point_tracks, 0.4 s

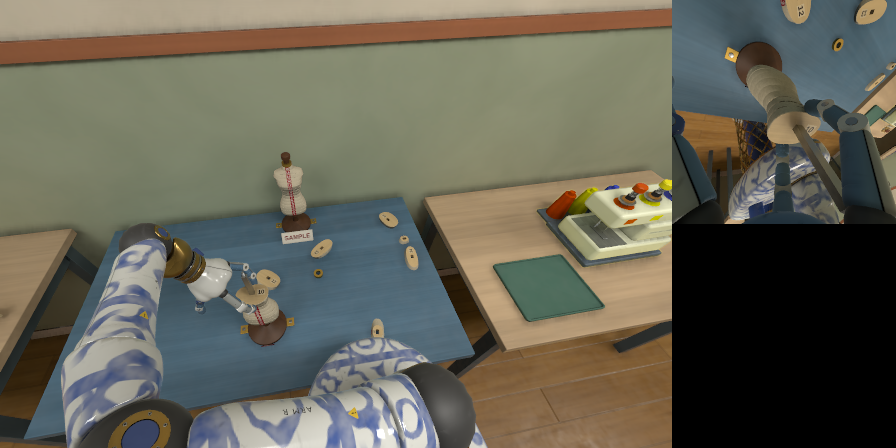R -212 169 658, 42 53 73, 89 -40 -22, 106, tips 0 -111 127, 32 17 149, -31 16 149. Base. Camera 802, 0 -66 -76
0: (204.8, 275.1, 0.570)
1: (222.3, 304.6, 0.672)
2: (266.6, 286.3, 0.644)
3: (0.000, -0.111, 0.127)
4: (0.032, 0.017, 0.149)
5: (-0.031, 0.016, 0.149)
base: (0.000, 0.000, 0.000)

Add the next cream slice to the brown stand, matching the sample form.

0: (205.1, 275.2, 0.570)
1: (218.8, 306.1, 0.674)
2: (270.4, 284.8, 0.642)
4: (0.046, 0.025, 0.149)
5: (-0.045, 0.024, 0.149)
